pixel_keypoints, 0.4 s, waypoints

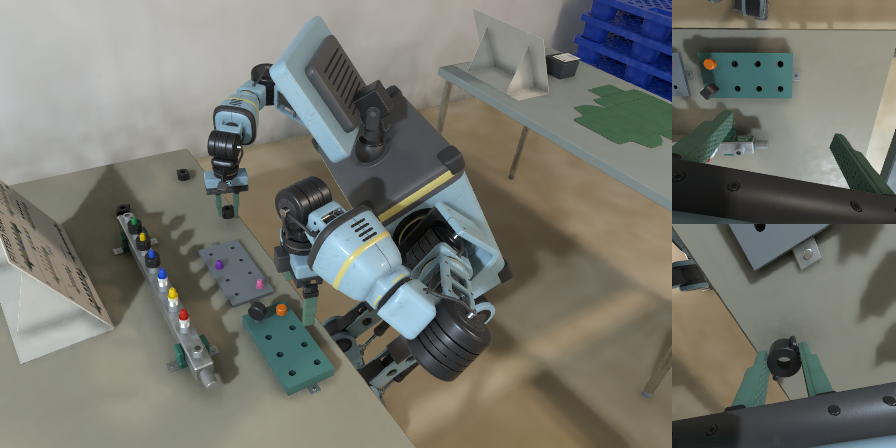R -302 -38 1587, -7 79 60, -96 12 -27, 33. L -68 131 1042, -8 80 60, 32 59 -74, 110. Base. Camera 994, 8 -79 -60

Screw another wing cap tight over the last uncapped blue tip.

R390424500399477499383480501 L465529500 B492532484
